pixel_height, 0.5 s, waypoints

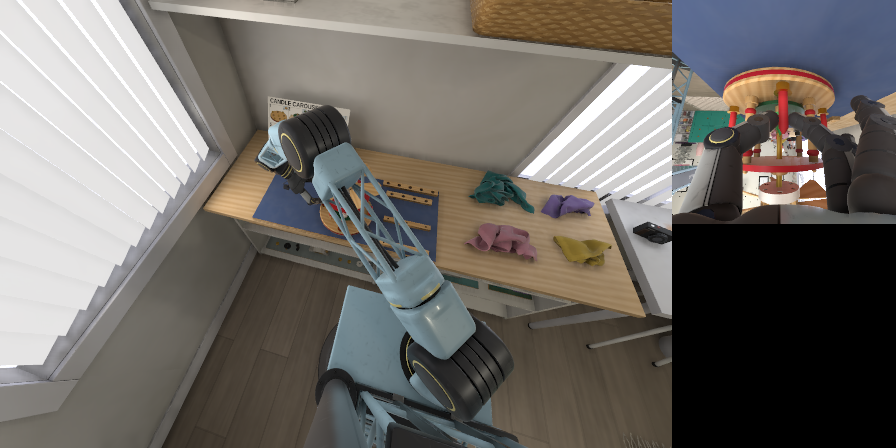R -61 802 616, 70 70 -13, 22 -4 97, 10, tips 0 -19 176, 30 95 176, 0 15 179, -30 97 176. Base. Camera 898, 0 86 51, 100 0 0

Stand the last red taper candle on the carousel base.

R320194104500500499514t500492500i500510495m500510500r500509495 B500500500
